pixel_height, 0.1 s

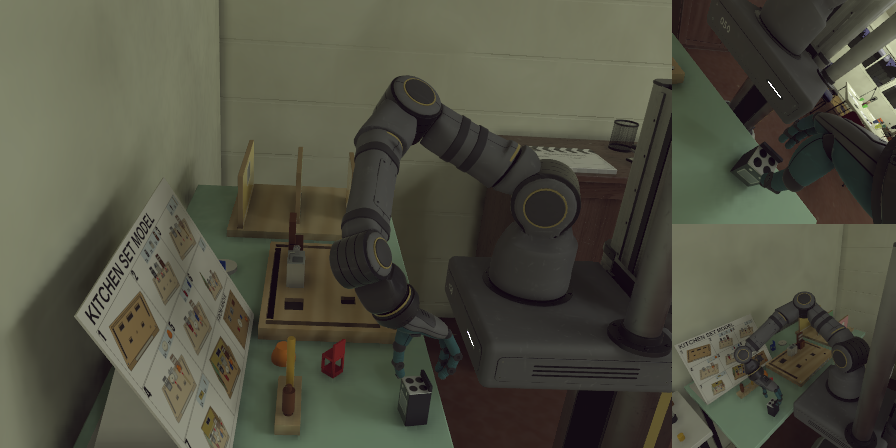R 155 551 739, 0 100 1, 98 0 19, 47, tips 12 10 105, 18 69 105, 3 70 105. Base. Camera 621, 2 41 91, 100 -6 0

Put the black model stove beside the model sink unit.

R418377053499499500501t500500500i500500500m500500500 B500500500
